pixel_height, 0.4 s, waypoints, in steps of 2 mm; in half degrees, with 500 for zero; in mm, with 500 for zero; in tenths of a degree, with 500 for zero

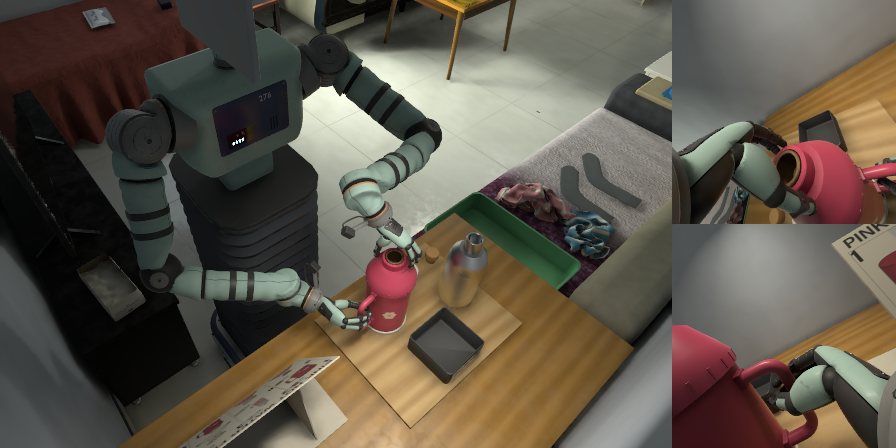R 91 992 589, 93 26 26, 27 0 -96, 5, tips 13 30 105, 18 48 105, 3 48 105. L 150 858 649, 0 100 0, -94 0 33, 69, tips 13 2 104, 18 -79 106, 3 -79 106. Base. Camera 1924, 1 75 66, 100 -2 0

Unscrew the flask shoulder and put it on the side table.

R365311466500500500499t500501500m500499500 L393258532500526500499t500499500i500500500m500499500 B500500500
